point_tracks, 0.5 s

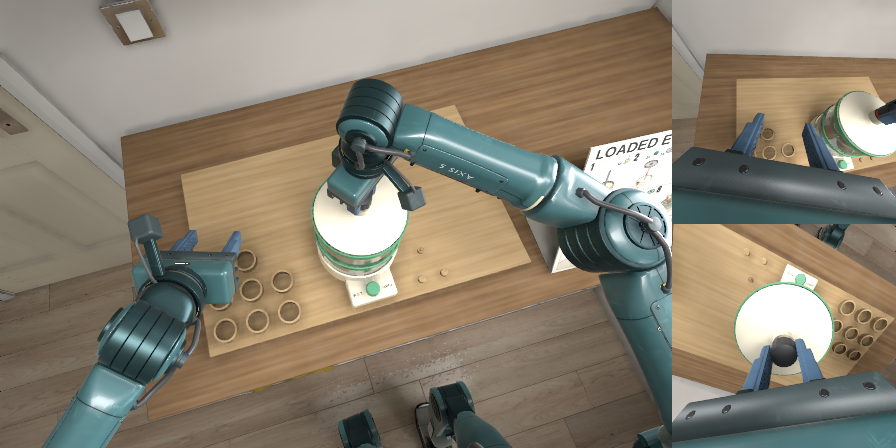R 41 -42 615, 2 36 93, -59 75 -28, 33. L -176 23 557, 3 -42 91, 100 2 -2, 54. Base. Camera 1682, -2 -36 -93
0: (364.4, 157.5, 0.503)
1: (369.9, 184.6, 0.622)
2: (350.8, 209.0, 0.607)
10: (179.4, 287.0, 0.448)
11: (237.8, 239.8, 0.556)
12: (187.0, 238.5, 0.557)
base: (0.000, 0.000, 0.000)

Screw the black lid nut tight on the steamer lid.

0: (364.5, 157.4, 0.503)
1: (367.0, 196.9, 0.614)
2: (354.1, 196.2, 0.615)
